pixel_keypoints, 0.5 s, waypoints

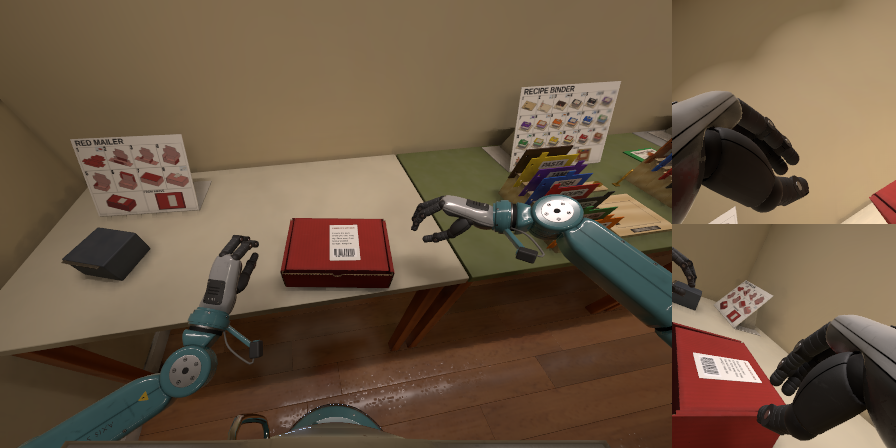R 197 17 534, -57 51 65, -66 -75 1, 22, tips 15 29 125, 21 65 125, 4 65 125. L -178 59 504, 18 -38 91, 0 92 39, 14, tips 15 -33 125, 21 -61 125, 5 -61 125. Base. Head 0 48. Camera 566, 0 -67 -74

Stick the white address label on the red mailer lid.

R650451460610522465583476466t500475500i500524500m500524500 L364580452408555484401500441t500528500i501471500m500472500 B500500500 E499500
